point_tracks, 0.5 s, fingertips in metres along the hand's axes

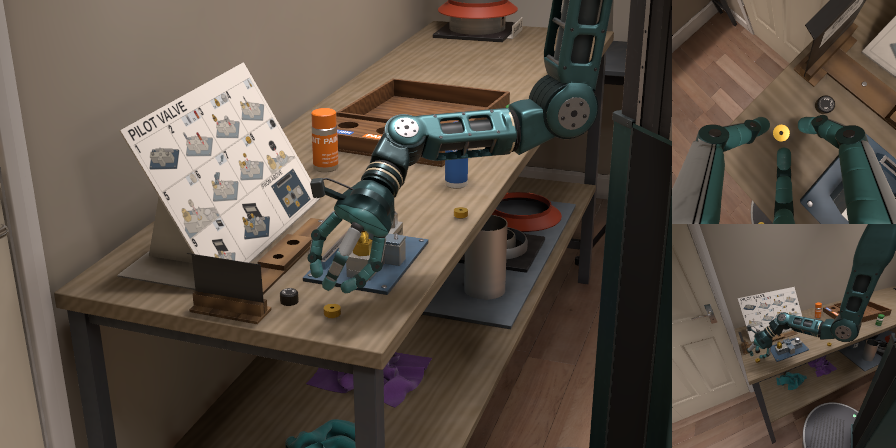R -6 82 1605, -45 88 16, 11 -12 99, 40, tips 0 -28 152, 24 14 152, -25 14 152. Base. Camera 1636, -3 -91 -40
0: (366.6, 207.3, 1.586)
1: (329.0, 280.0, 1.576)
2: (333.5, 273.3, 1.635)
3 thumb: (0.000, -0.028, 0.152)
4 index: (0.024, 0.014, 0.152)
5 middle: (-0.025, 0.014, 0.152)
base: (0.000, 0.000, 0.000)

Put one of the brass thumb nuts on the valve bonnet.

0: (345.1, 212.9, 1.569)
1: (327.3, 293.1, 1.578)
2: (334.0, 279.9, 1.635)
3 thumb: (0.000, -0.028, 0.153)
